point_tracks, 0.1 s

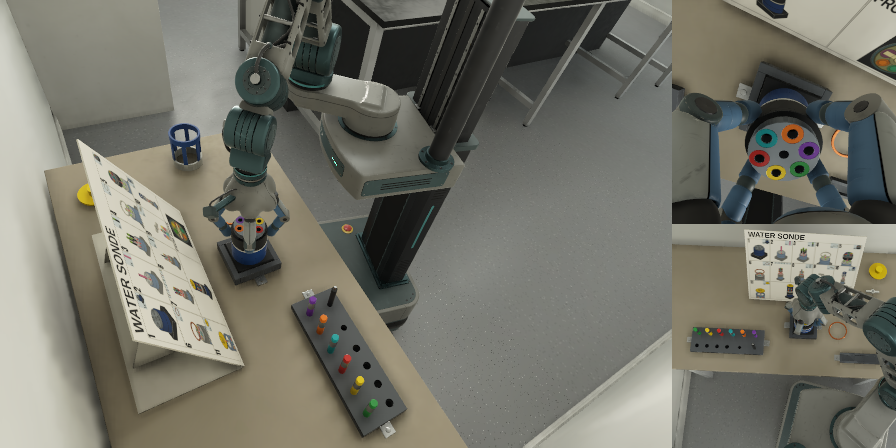R -183 12 892, -16 63 76, -13 -78 62, 69, tips 0 -44 157, 44 0 157, 0 44 157, -44 0 157. Camera 819, 16 -63 -76
0: (248.9, 189.5, 0.801)
1: (248.4, 245.7, 0.865)
2: (248.3, 212.7, 0.920)
3: (0.000, -0.044, 0.157)
4: (0.044, 0.000, 0.157)
5: (0.000, 0.044, 0.157)
6: (-0.044, 0.000, 0.157)

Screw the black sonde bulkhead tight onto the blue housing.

0: (248.6, 189.5, 0.802)
1: (246.1, 243.0, 0.869)
2: (250.4, 215.8, 0.917)
3: (0.000, -0.018, 0.148)
4: (0.005, 0.000, 0.141)
5: (0.000, 0.005, 0.141)
6: (-0.007, 0.000, 0.141)
